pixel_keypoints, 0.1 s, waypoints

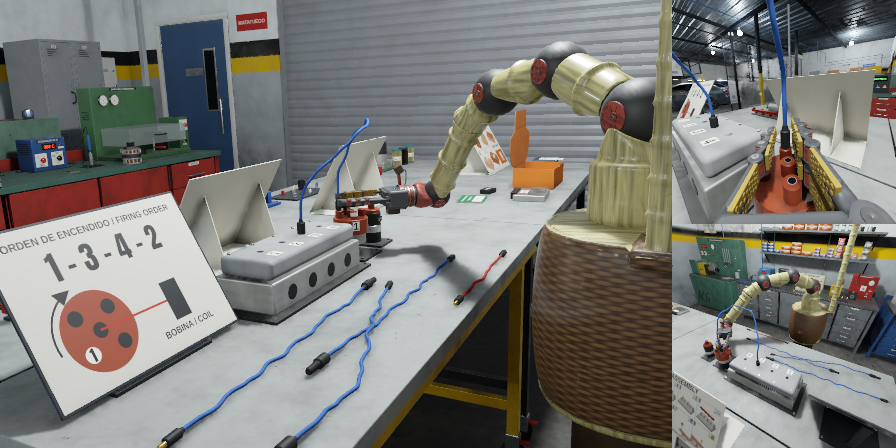R 21 -64 1729, -98 9 -18, -20 -21 96, 24. Base. Camera 480, -4 -97 -22

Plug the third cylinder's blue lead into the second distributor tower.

R552459502514466500510461504 B501499500
